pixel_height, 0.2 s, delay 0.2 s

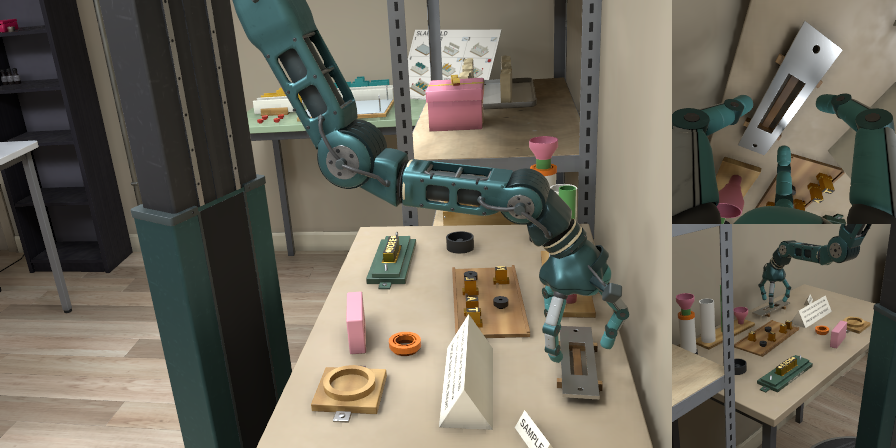R 302 595 947, 0 100 0, -97 0 25, 80, tips 0 -48 152, 42 24 152, -42 24 152. Base. Camera 647, -4 36 93, 99 10 0

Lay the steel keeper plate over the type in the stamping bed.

R570348033500501500499t500500500i500500500m500500500
